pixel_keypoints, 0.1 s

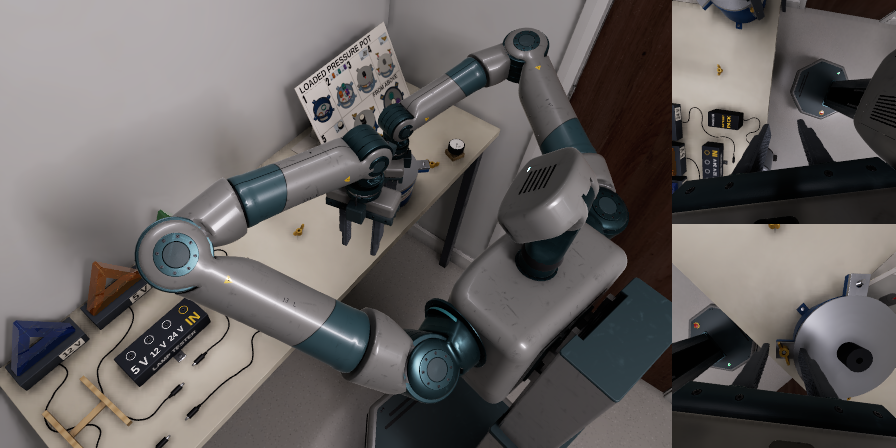R 144 -80 1411, 1 60 80, 4 -80 60, 54. L 50 38 1047, 1 60 80, 91 32 -25, 50. Base. Camera 1189, -1 -60 -80

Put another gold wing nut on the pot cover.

R555399485552461485551430486 L525471500540535500508518500 B500500500
